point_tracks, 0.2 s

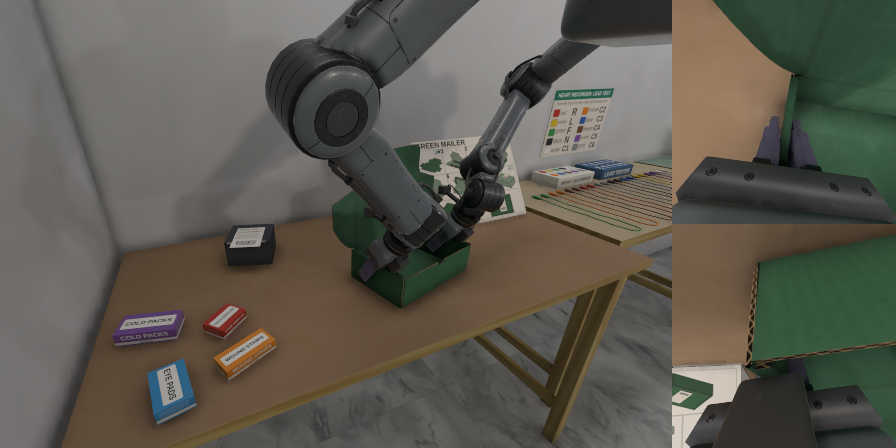R 275 58 899, -31 59 74, -78 28 -56, 13. L 77 114 763, -40 59 70, 78 -19 60, 16. Base. Camera 461, -1 -91 -41
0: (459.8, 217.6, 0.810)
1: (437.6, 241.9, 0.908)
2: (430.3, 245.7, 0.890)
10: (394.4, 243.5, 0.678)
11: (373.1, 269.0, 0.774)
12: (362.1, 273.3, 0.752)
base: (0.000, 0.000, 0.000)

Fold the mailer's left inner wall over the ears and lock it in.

0: (461.4, 221.6, 0.810)
1: (436.6, 244.6, 0.907)
2: (432.3, 247.0, 0.896)
10: (395.8, 248.1, 0.682)
11: (373.8, 272.8, 0.777)
12: (363.8, 276.8, 0.757)
